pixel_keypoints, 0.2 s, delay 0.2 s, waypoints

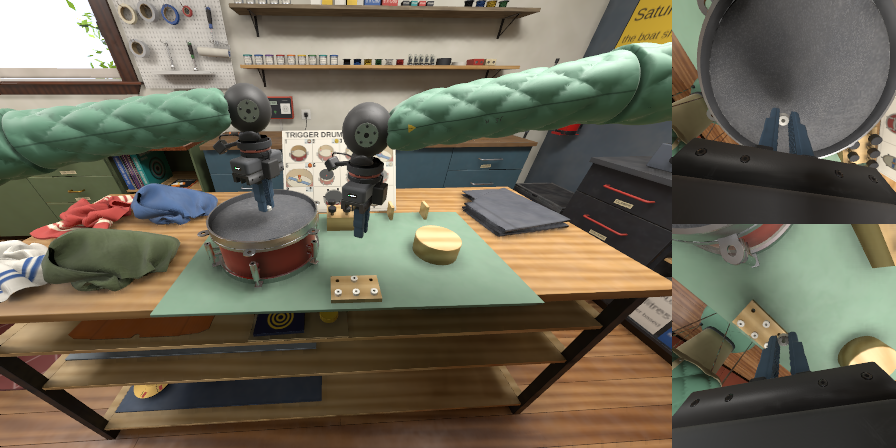R 56 12 508, 0 84 54, 47 -48 75, 14. L -170 -47 552, 1 85 53, 46 -47 75, 14. Base. Head 1 32. Camera 422, 0 -84 -54

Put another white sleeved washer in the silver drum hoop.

R480408511481489520486483499 L390387593405453573399457594 B500501500 E501500
